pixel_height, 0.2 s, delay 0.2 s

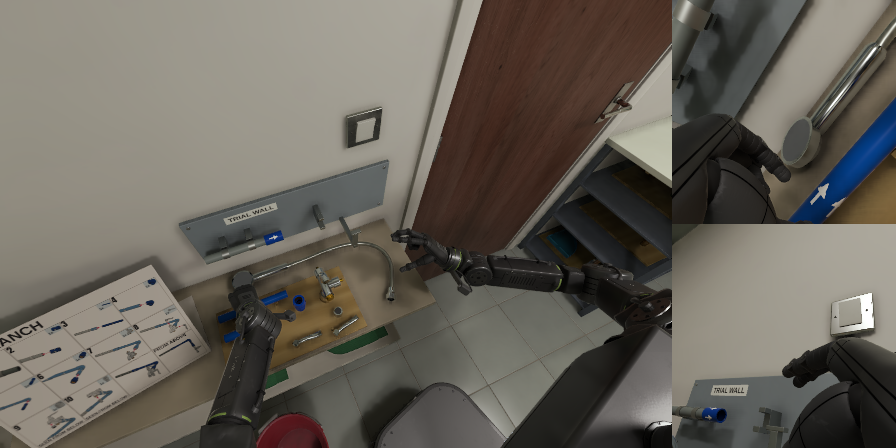R 146 665 390, -96 28 -4, -27 -87 42, 81, tips 13 -11 103, 20 89 104, 5 90 105, -8 33 56, -18 33 51. L -247 767 300, -30 95 6, 38 18 -91, 21, tips 12 -16 105, 13 -63 106, 5 -36 62, -8 -34 56, -18 -33 50. Base. Camera 826, -2 81 59, 100 2 0

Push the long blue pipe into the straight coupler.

R399253161t500500500r500501499l500499499 L247305043t500500500i500500500m500500500r499500500l500500500 B500500500
